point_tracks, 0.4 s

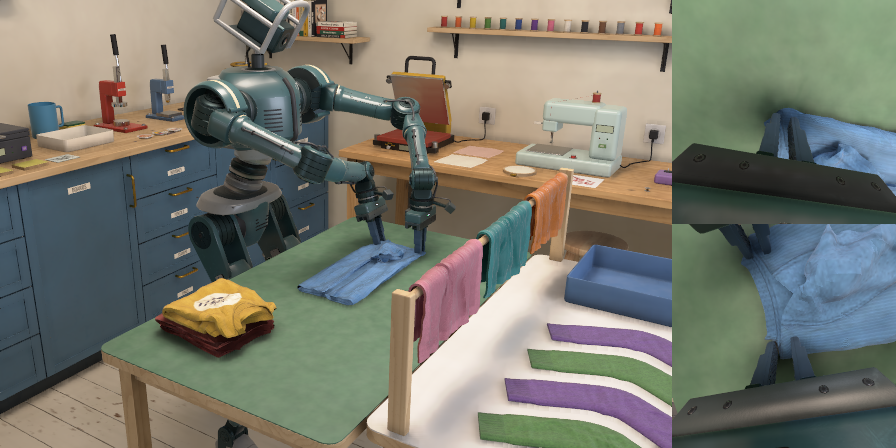R 130 46 2089, 26 95 15, -54 27 -79, 20. L 246 70 2027, 0 95 32, -53 27 -80, 13. Base. Camera 1534, 0 -94 -33
0: (368.1, 200.2, 2.071)
1: (381.4, 236.3, 2.105)
2: (374.9, 240.2, 2.073)
10: (420.2, 208.0, 1.989)
11: (416.3, 248.7, 2.014)
12: (421.2, 245.3, 2.040)
base: (0.000, 0.000, 0.000)

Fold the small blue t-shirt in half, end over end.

0: (368.1, 200.8, 2.071)
1: (380.2, 237.6, 2.100)
2: (376.0, 240.1, 2.079)
10: (420.4, 208.7, 1.990)
11: (417.4, 248.6, 2.022)
12: (420.4, 246.5, 2.038)
